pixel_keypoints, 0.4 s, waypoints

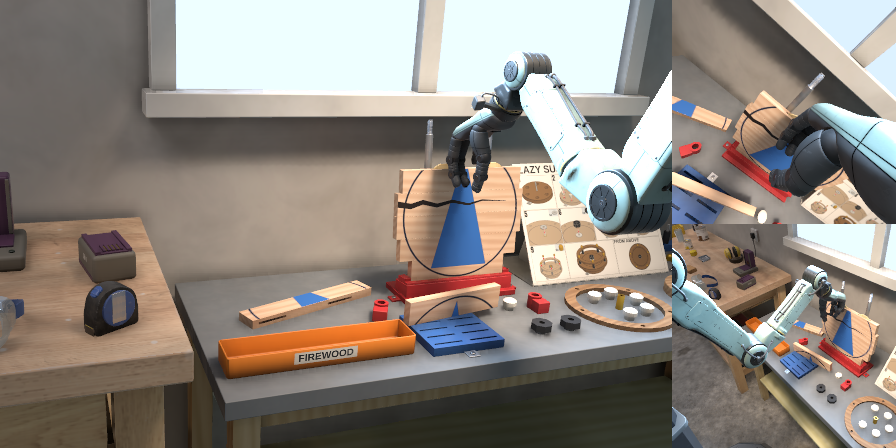R 275 -89 1488, -4 97 25, -43 -25 87, 34, tips 20 29 149, 31 82 150, 8 83 150, -13 49 79. Base. Camera 638, 6 -95 -31

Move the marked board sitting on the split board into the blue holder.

R632303539635390537622386534t500500500i500499500m500499500r500500500 B500500500
